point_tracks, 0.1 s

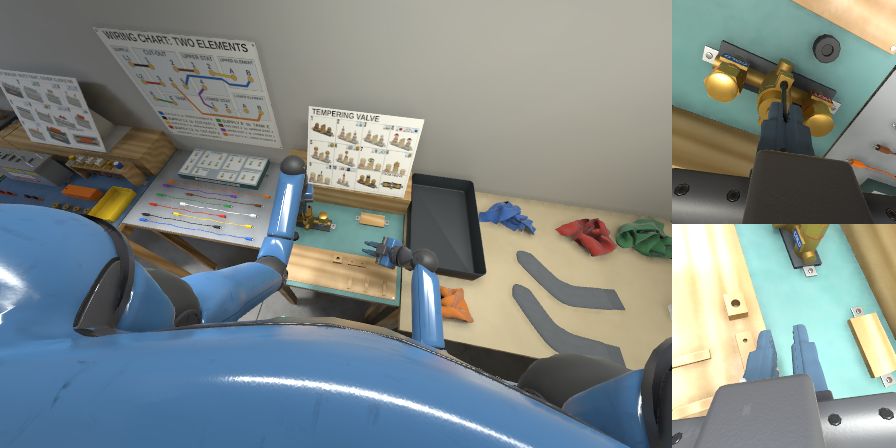R 116 86 817, -61 -10 79, 34 -93 14, 18. L -128 -58 869, 0 50 87, -100 4 -3, 4. Base. Head 11 60. Camera 882, 0 -50 -87
0: (393.6, 253.4, 0.723)
1: (365.2, 251.5, 0.815)
2: (368.5, 241.7, 0.820)
10: (297.6, 188.4, 0.765)
11: (298.9, 208.0, 0.868)
12: (305.2, 207.8, 0.869)
base: (0.000, 0.000, 0.000)
head: (0.188, 1.050)

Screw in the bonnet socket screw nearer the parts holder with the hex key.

10: (297.4, 187.7, 0.762)
11: (299.3, 207.4, 0.866)
12: (304.6, 207.3, 0.866)
head: (0.187, 1.050)
